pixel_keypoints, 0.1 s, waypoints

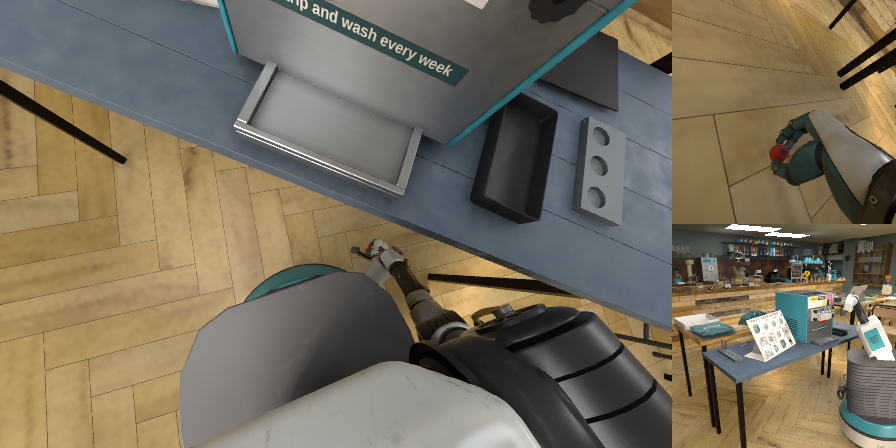R 148 116 975, -21 24 95, 54 -78 32, 23, tips 16 28 124, 24 66 125, 6 65 125, -10 43 56, -22 42 51. Base. Head -20 52. Camera 1010, 16 -18 -97

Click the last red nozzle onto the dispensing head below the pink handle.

R544533499531542503534534498t501507499i499495499m500497499r500500500l500500500 B499518490 E497500
